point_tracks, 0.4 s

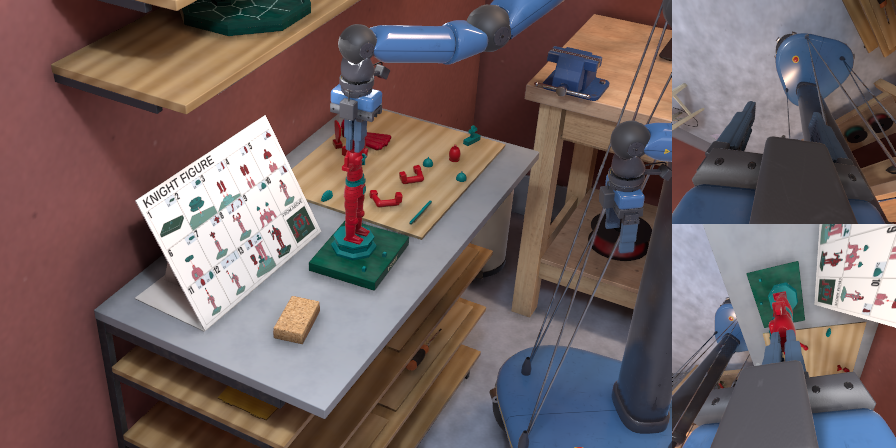R 40 -167 2032, -1 83 56, -89 -26 37, 9. L 584 21 2014, 7 82 57, -8 -56 82, 78. Base. Camera 2170, 1 -82 -57
0: (355.6, 90.6, 1.964)
1: (360.5, 144.3, 2.026)
2: (348.1, 141.1, 2.037)
10: (624.3, 184.3, 1.946)
11: (611.1, 220.2, 2.054)
12: (626.2, 247.2, 1.974)
base: (0.000, 0.000, 0.000)

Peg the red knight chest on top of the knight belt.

0: (355.7, 91.7, 1.965)
1: (364.1, 146.3, 2.025)
2: (344.8, 141.2, 2.041)
10: (624.3, 184.2, 1.946)
11: (611.1, 220.1, 2.054)
12: (626.2, 247.1, 1.974)
